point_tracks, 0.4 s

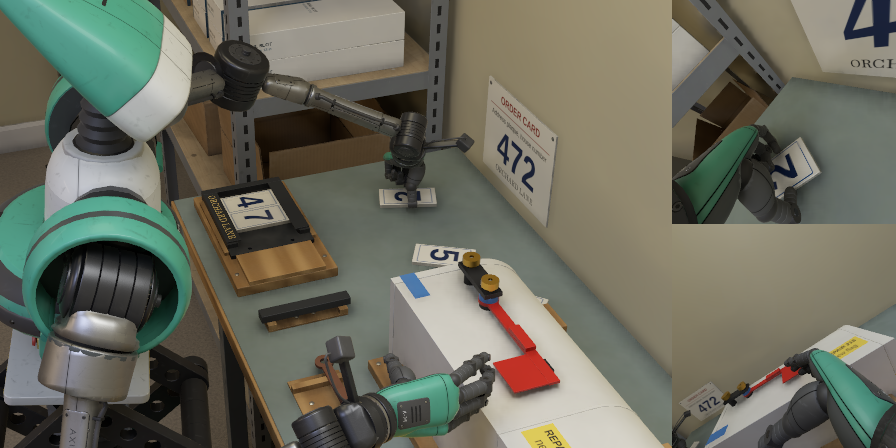R 126 172 1388, 20 -28 94, 98 1 -20, 96, tips 15 -12 123, 21 106 124, 4 106 125, -13 107 122, -28 104 102. L 148 -51 2174, 0 84 54, -1 54 -84, 33, tips 16 -14 109, 16 -79 109, 6 -44 70, -10 -40 63, -22 -39 57. Base. Camera 1157, -1 -84 -55
0: (424.3, 403.1, 1.276)
1: (389.8, 359.7, 1.400)
2: (482.6, 362.7, 1.377)
3: (0.015, -0.012, 0.123)
4: (0.021, 0.106, 0.124)
5: (0.004, 0.106, 0.125)
6: (-0.013, 0.107, 0.122)
7: (-0.028, 0.104, 0.102)
10: (413.3, 142.6, 2.110)
11: (411.4, 203.8, 2.152)
12: (410.2, 189.8, 2.196)
13: (0.016, -0.014, 0.109)
14: (0.016, -0.079, 0.109)
15: (0.006, -0.044, 0.070)
16: (-0.010, -0.040, 0.063)
17: (-0.022, -0.039, 0.057)
base: (0.000, 0.000, 0.000)

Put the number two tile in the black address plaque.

0: (424.0, 403.1, 1.275)
1: (389.6, 359.7, 1.400)
2: (482.4, 362.7, 1.376)
10: (413.4, 140.9, 2.108)
11: (411.4, 200.2, 2.157)
12: (410.5, 190.3, 2.188)
13: (0.016, -0.026, 0.107)
14: (0.018, -0.068, 0.106)
15: (0.006, -0.044, 0.069)
16: (-0.010, -0.041, 0.059)
17: (-0.021, -0.040, 0.055)
